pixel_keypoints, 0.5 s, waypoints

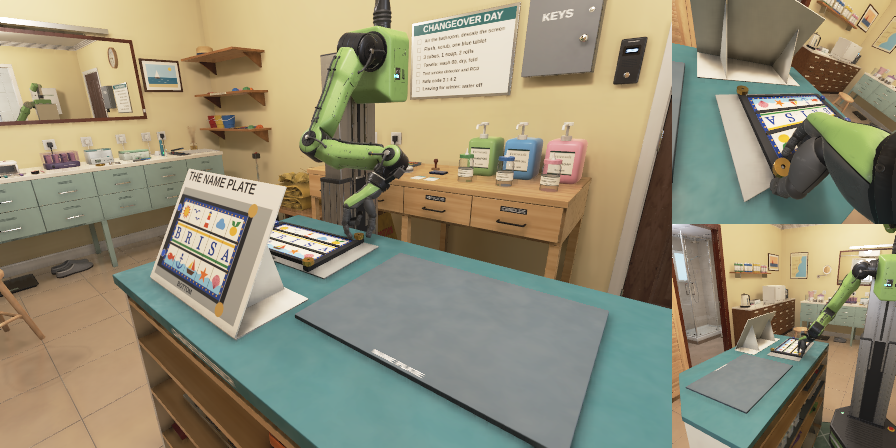R 63 26 965, 5 99 13, -100 5 -2, 21, tips 15 21 124, 15 72 125, 7 43 73, -10 40 65. Base. Camera 367, -3 -95 -32

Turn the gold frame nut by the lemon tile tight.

R516449481525509518517517477t500499500i500500500m500501501r500500501 B500500500
